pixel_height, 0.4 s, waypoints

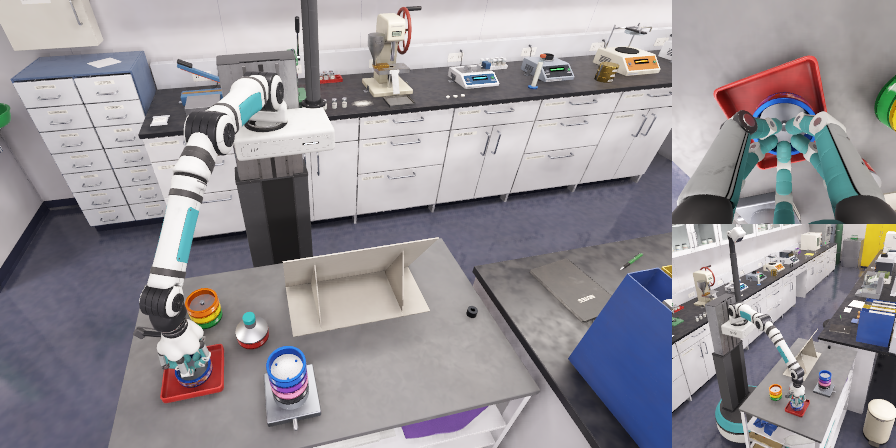R -378 892 524, 0 100 0, 86 0 50, 17, tips 0 -18 145, 16 -5 145, 10 13 145, -9 13 145, -15 -5 145. Base. Camera 943, 0 64 77, 100 1 0

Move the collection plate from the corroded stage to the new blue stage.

R192366033500500500502t500500501i501500502m501501502r499502502l499499502
